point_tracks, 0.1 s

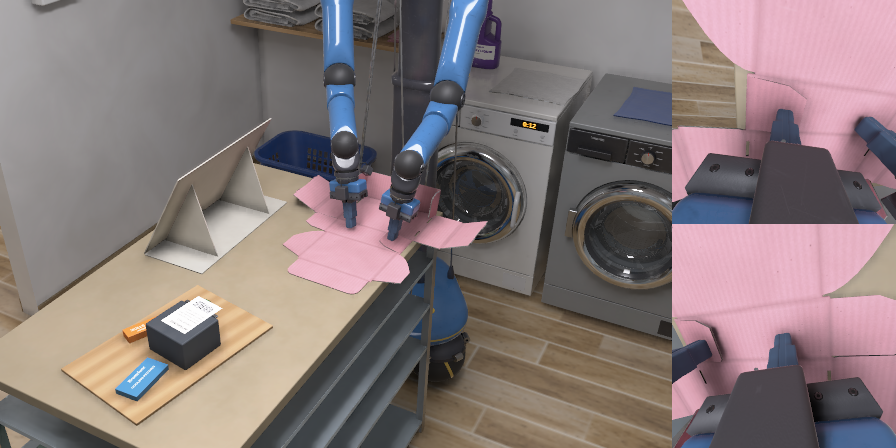R 42 -4 2208, 8 95 29, -86 -8 51, 0. L 155 29 2148, -14 82 56, -85 -39 36, 0. Base. Camera 1169, -1 -85 -52
0: (346.6, 180.3, 2.173)
1: (353.1, 222.0, 2.203)
2: (347.0, 221.4, 2.213)
10: (400.3, 197.0, 2.081)
11: (388.7, 232.3, 2.151)
12: (395.1, 235.2, 2.144)
base: (0.000, 0.000, 0.000)

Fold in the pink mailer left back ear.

0: (340.5, 174.9, 2.168)
1: (346.7, 216.3, 2.203)
2: (340.5, 215.6, 2.213)
10: (400.2, 201.3, 2.086)
11: (388.6, 236.3, 2.157)
12: (395.0, 239.2, 2.149)
base: (0.000, 0.000, -0.001)
